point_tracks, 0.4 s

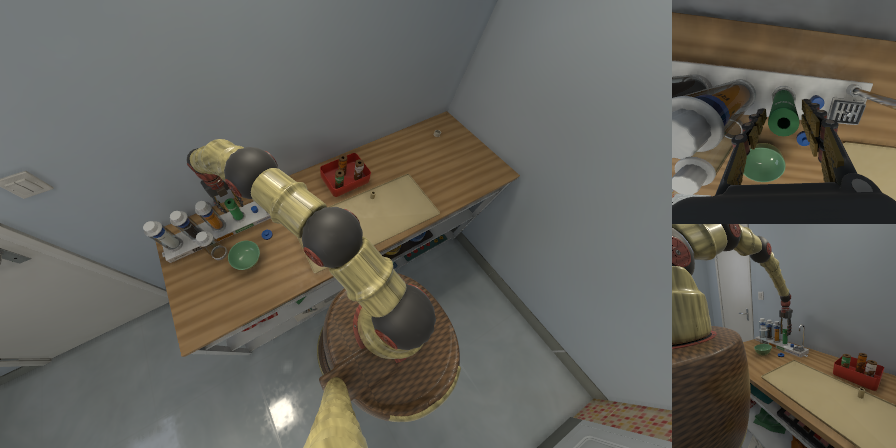R -453 -81 1075, 0 47 88, 80 -53 29, 58. Base. Camera 1054, 1 -47 -88
0: (219.1, 187.8, 0.968)
1: (222.1, 208.9, 1.063)
2: (238.6, 199.7, 1.086)
base: (0.000, 0.000, 0.000)

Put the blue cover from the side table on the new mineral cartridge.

0: (217.4, 185.3, 0.955)
1: (219.5, 207.5, 1.049)
2: (238.4, 197.0, 1.074)
